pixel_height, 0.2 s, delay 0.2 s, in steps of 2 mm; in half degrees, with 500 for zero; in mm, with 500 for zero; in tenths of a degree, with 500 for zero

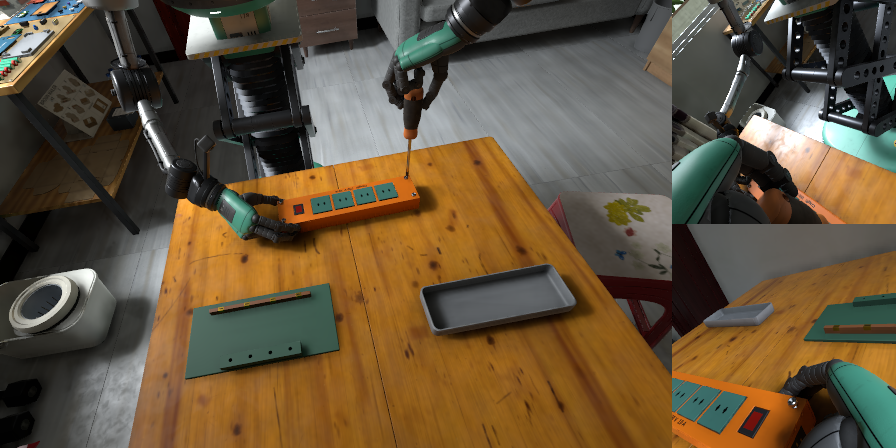R -159 533 476, 78 55 31, 37 0 -93, 68, tips 16 6 125, 23 90 126, 7 88 125, -10 43 56, -22 42 51. L 101 337 550, -5 100 -1, 94 4 -34, 24, tips 14 -27 124, 23 -65 125, 6 -67 126, -10 -43 56, -21 -38 54. Base. Camera 1237, -8 77 64, 99 10 0

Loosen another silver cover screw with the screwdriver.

R286215352500500500485t503530496i499483500m500483497r500499500l501500500 L414099451501594501485t503473491i498512496m499515494r500500500l501500500 B500500500
